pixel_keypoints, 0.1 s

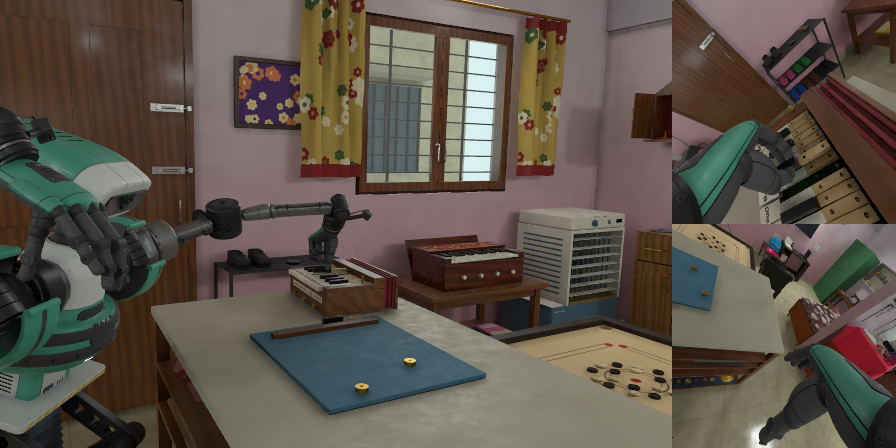R -310 59 631, -2 99 14, 99 3 -11, 96, tips 15 -12 123, 21 106 124, 4 106 125, -13 107 122, -28 104 102. L -31 128 1673, -6 99 14, 44 15 -89, 8, tips 15 -34 124, 24 -58 126, 6 -58 125, -10 -41 60, -21 -40 54. Base. Camera 466, 2 -99 -13

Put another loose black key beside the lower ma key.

R232420500 L491505501490562504488560499t501494498i499503499m500503499r500500500l501500500 B500500500
